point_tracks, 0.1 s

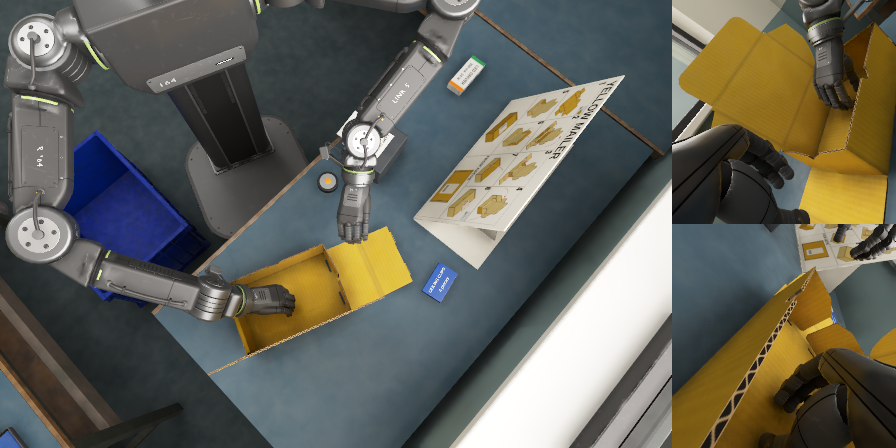R -136 183 1016, 9 48 87, 95 -32 7, 27, tips 13 20 104, 17 58 105, 4 59 106, -10 60 102, -23 61 92. L 32 10 951, 13 54 83, 27 -83 50, 28, tips 12 -19 105, 17 -60 105, 3 -60 106, -10 -60 102, -24 -62 92. Base. Camera 1045, 1 -26 -96
0: (262.5, 285.0, 0.911)
1: (265.1, 307.2, 1.015)
2: (284.8, 300.4, 1.018)
3: (0.013, 0.020, 0.104)
4: (0.017, 0.058, 0.105)
5: (0.004, 0.059, 0.106)
6: (-0.010, 0.060, 0.102)
7: (-0.023, 0.061, 0.092)
10: (343.6, 194.1, 0.851)
11: (352.8, 218.5, 0.963)
12: (347.2, 237.3, 0.939)
13: (0.012, -0.019, 0.105)
14: (0.017, -0.060, 0.105)
15: (0.003, -0.060, 0.106)
16: (-0.010, -0.060, 0.102)
17: (-0.024, -0.062, 0.092)
base: (0.000, 0.000, 0.000)

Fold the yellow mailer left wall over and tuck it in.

0: (262.7, 285.6, 0.918)
1: (264.4, 307.7, 1.021)
2: (284.9, 300.6, 1.025)
3: (0.013, 0.018, 0.105)
4: (0.019, 0.061, 0.106)
5: (0.004, 0.059, 0.105)
7: (-0.023, 0.062, 0.092)
10: (353.8, 190.3, 0.851)
11: (355.9, 211.3, 0.967)
12: (354.4, 231.1, 0.944)
13: (0.012, -0.018, 0.104)
14: (0.018, -0.059, 0.105)
